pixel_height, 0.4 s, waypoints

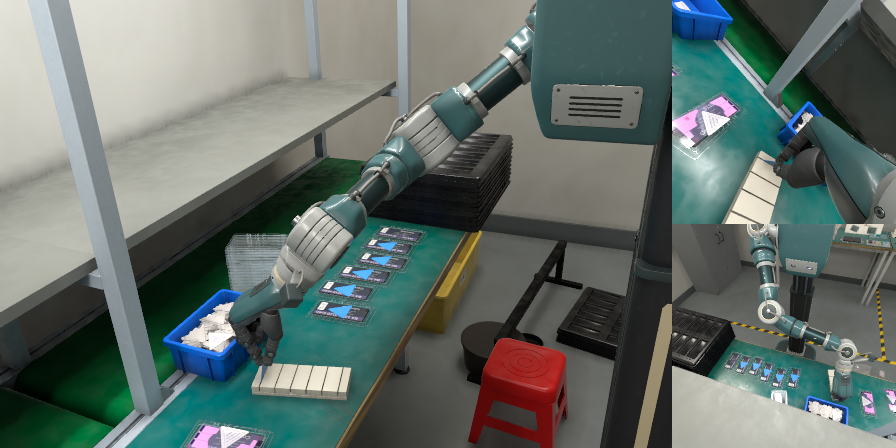R -147 551 722, 1 100 1, -99 1 17, 0, tips 15 38 125, 17 49 125, 6 43 71, -10 40 63, -21 39 57. Base. Camera 598, -2 42 91, 100 6 0

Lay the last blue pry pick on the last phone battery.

R269331075499501499501t501510497i501496499m500500495r500501495l500501497
